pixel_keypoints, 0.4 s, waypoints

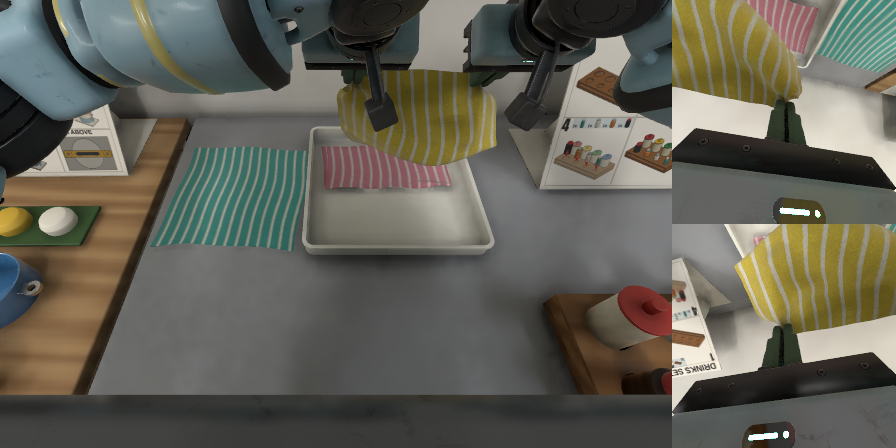R 196 -198 419, 0 -9 100, -100 1 0, 3. L 22 -199 412, -1 -11 99, -100 0 -1, 2. Base. Head 0 55. Camera 487, 0 -57 -82

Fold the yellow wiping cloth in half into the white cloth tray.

R708171467657250476636250476 L524165469505245477525245477 B500500500
